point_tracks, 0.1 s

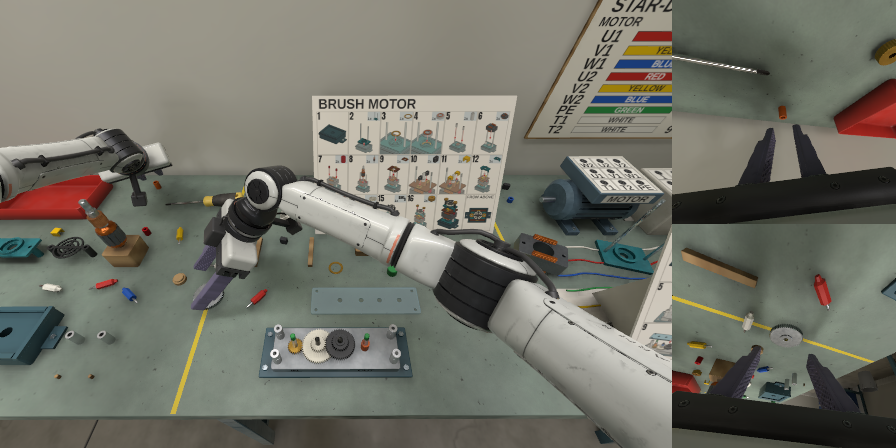R -253 112 543, -62 64 46, 26 72 -65, 75. L -485 -133 755, -37 -1 93, -86 37 -34, 29. Base. Head 0 48. Camera 529, 0 -67 -74
0: (228.9, 243.8, 0.488)
1: (201.3, 262.0, 0.574)
2: (199.2, 305.3, 0.512)
10: (136.9, 163.8, 0.643)
11: (139.0, 174.9, 0.746)
12: (159.4, 169.0, 0.763)
base: (0.000, 0.000, 0.000)
head: (0.000, 0.839)

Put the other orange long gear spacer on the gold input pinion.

0: (231.9, 250.9, 0.502)
1: (204.5, 267.6, 0.588)
2: (202.8, 310.3, 0.526)
10: (136.8, 163.8, 0.643)
11: (138.9, 174.9, 0.746)
12: (159.4, 169.0, 0.763)
